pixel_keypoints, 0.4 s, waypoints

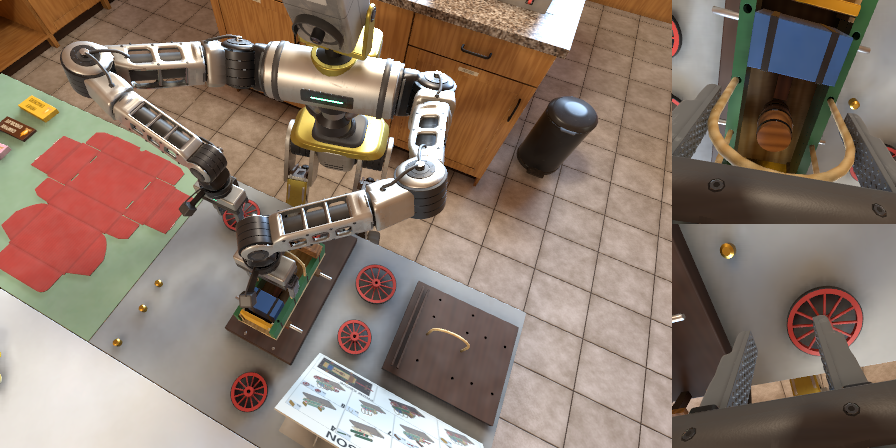R -266 -24 938, -2 48 88, -89 -40 20, 46. L -137 123 798, -2 48 88, -90 -40 19, 95. Base. Camera 953, 2 -48 -88

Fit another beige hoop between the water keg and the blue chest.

L429554514416570511457601513 B500500500
